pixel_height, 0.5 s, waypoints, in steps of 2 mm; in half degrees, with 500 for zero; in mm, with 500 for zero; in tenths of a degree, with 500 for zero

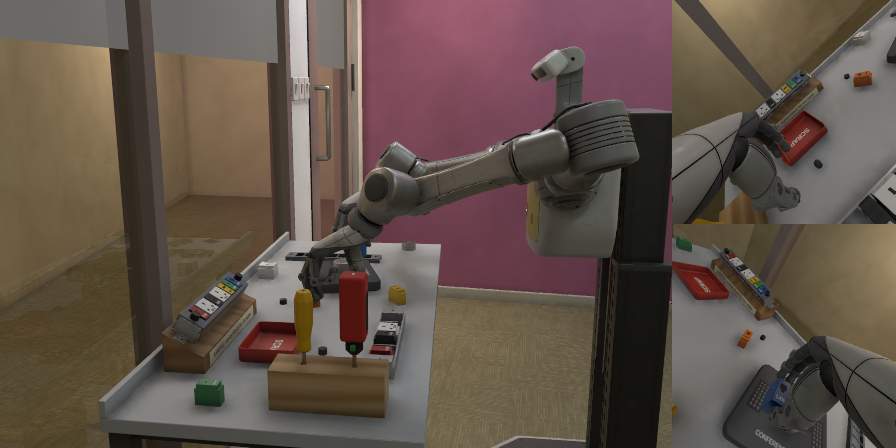R 47 401 1657, 0 100 0, -99 0 -15, 40, tips 14 22 134, 26 78 136, 7 79 136, -11 47 60. L -8 392 1198, 0 100 0, 94 0 -34, 54, tips 13 -16 134, 26 -86 135, 7 -86 136, -11 -44 71. Base. Camera 1325, 0 21 98, 100 2 0

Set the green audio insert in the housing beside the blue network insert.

R369254461500516500485t501516497i499491499m500492498r500499500 L334294467500500500501t500500500i500500500r500500500 B500500500
